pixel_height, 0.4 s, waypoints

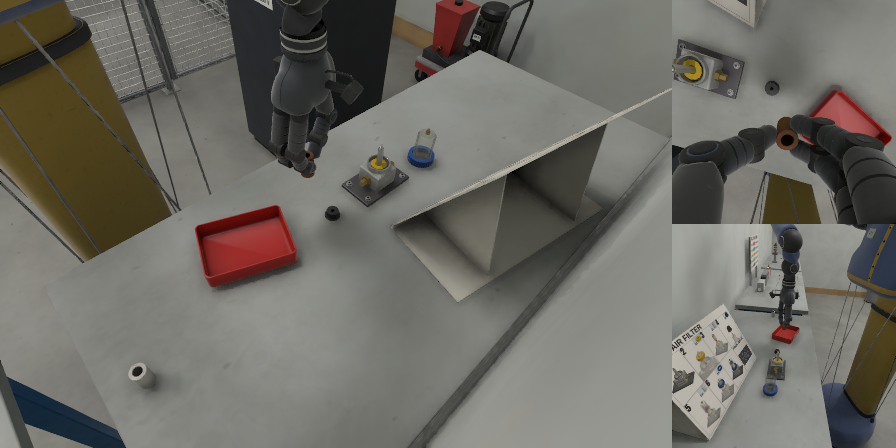R -30 427 488, 1 100 0, -54 1 -84, 12, tips 0 -18 176, 15 16 178, -15 17 178. Camera 590, 3 78 62, 100 -4 0

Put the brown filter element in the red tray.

R240210106499532501488t500507497i500493497m500493498
